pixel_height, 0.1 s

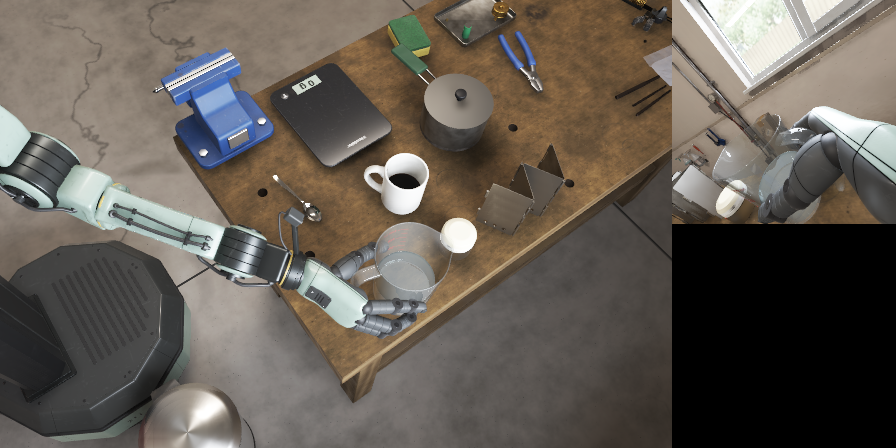R 119 930 375, 85 36 39, 42 0 -91, 101, tips 18 -8 148, 26 116 152, 5 110 150, -16 113 145. Camera 1008, 2 89 46, 100 -2 0

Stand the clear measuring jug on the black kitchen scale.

R397271106500500500485t502537502i500483502m500491500r500500500
